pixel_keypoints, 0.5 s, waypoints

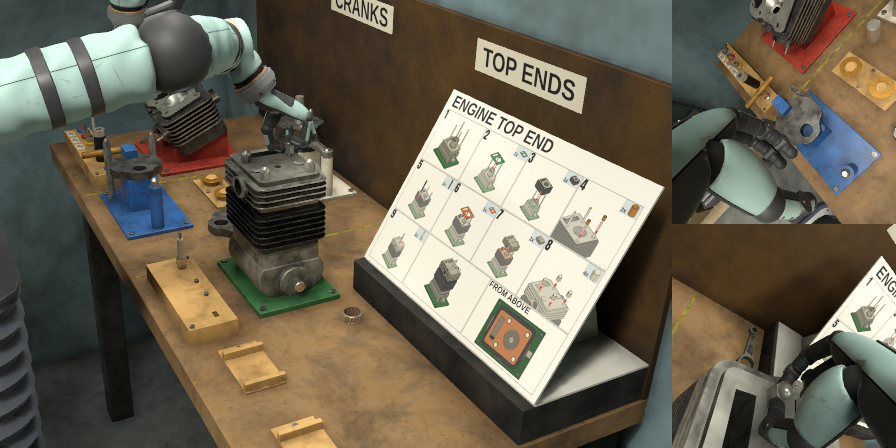R -72 -110 1326, -3 90 44, 100 0 7, 4, tips 15 27 90, 16 49 91, 6 38 53. L -338 -236 1447, 17 98 6, 43 -2 -90, 32, tips 13 -16 105, 20 -61 105, 5 -62 105. Base. Camera 1477, 2 -90 -44

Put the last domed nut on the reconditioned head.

R451285501447392505456397496t500500500i500500500m500500500 L293194500310293499303300502t500500500i500500500m500500500 B500500500
